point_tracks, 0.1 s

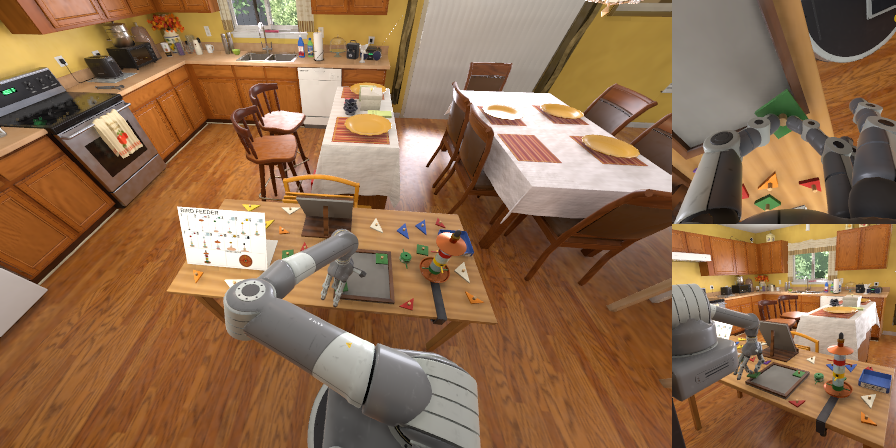R 20 260 997, -3 70 71, -51 61 -61, 7, tips 0 -18 175, 30 94 177, 0 13 178, -30 94 176. Base. Camera 999, 0 -66 -75
0: (340.8, 266.3, 0.911)
1: (341.1, 279.1, 1.006)
2: (338.0, 283.9, 0.989)
3: (0.000, -0.018, 0.175)
4: (0.030, 0.094, 0.177)
5: (0.000, 0.013, 0.178)
6: (-0.030, 0.094, 0.176)
base: (0.000, 0.000, 0.000)

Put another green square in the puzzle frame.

0: (344.9, 266.3, 0.914)
1: (344.5, 279.8, 1.006)
2: (341.6, 282.8, 0.995)
3: (0.000, -0.009, 0.172)
5: (0.000, -0.004, 0.170)
6: (-0.030, 0.095, 0.176)
